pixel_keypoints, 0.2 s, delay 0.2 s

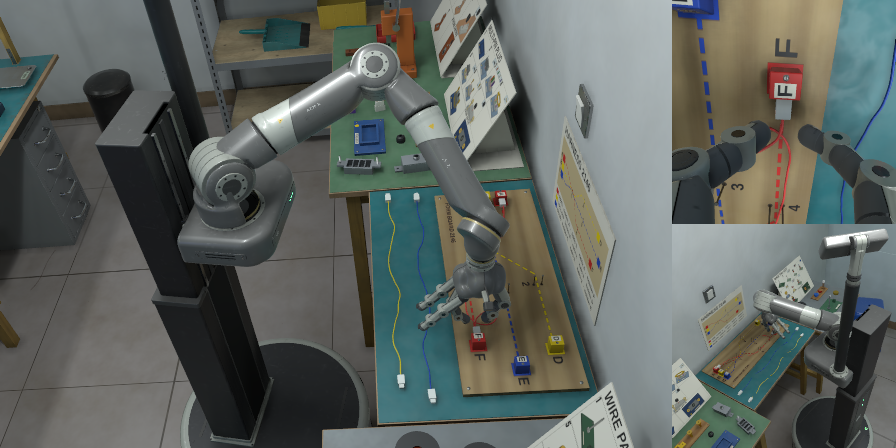R 322 210 1570, 9 73 67, -100 7 6, 24, tips 0 -24 176, 30 123 158, 0 23 178, -30 122 159. Base. Camera 2130, -11 -72 -68

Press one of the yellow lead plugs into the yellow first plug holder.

R615544515633585518611590523t500500500i500501499m500500500r500504496 B500500500
